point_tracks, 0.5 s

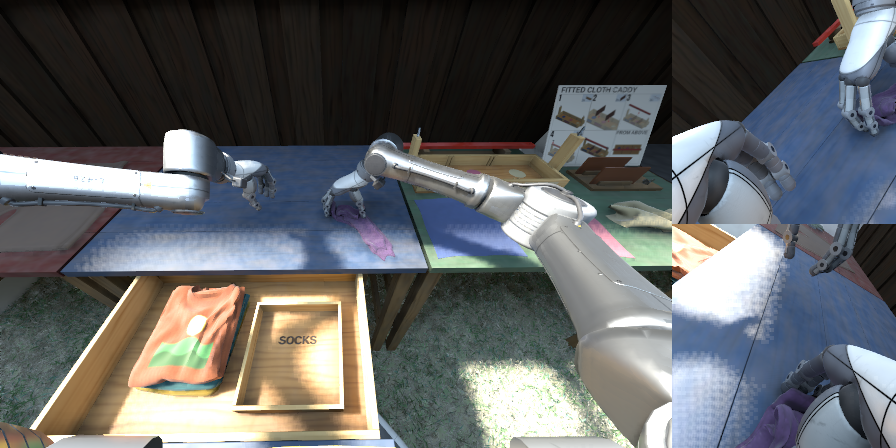R 29 -31 707, 6 75 66, -97 -12 23, 97, tips 9 -6 134, 25 107 135, 7 108 135, -12 109 132. L -200 -68 621, 4 63 77, -36 73 -58, 35, tips 14 -25 135, 25 -76 136, 6 -76 135, -12 -77 132. Base. Head 0 45. Camera 1301, 0 -70 -71
0: (342.7, 179.6, 0.628)
1: (362.6, 215.1, 0.694)
2: (326.3, 211.0, 0.720)
3: (0.009, -0.006, 0.134)
4: (0.025, 0.107, 0.135)
5: (0.007, 0.108, 0.135)
6: (-0.012, 0.109, 0.132)
10: (248.2, 161.8, 0.528)
11: (257.3, 205.1, 0.605)
12: (268.2, 191.8, 0.637)
13: (0.014, -0.025, 0.135)
14: (0.025, -0.076, 0.136)
15: (0.006, -0.076, 0.135)
16: (-0.012, -0.077, 0.132)
base: (0.000, 0.000, 0.000)
head: (0.002, 0.786)

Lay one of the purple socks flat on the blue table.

0: (340.6, 179.6, 0.628)
1: (357.5, 214.7, 0.696)
2: (328.0, 211.4, 0.718)
3: (0.011, 0.006, 0.134)
4: (0.025, 0.098, 0.136)
5: (0.007, 0.097, 0.136)
6: (-0.012, 0.096, 0.132)
10: (248.2, 161.7, 0.528)
11: (257.3, 205.1, 0.605)
12: (268.2, 191.8, 0.637)
head: (-0.001, 0.784)
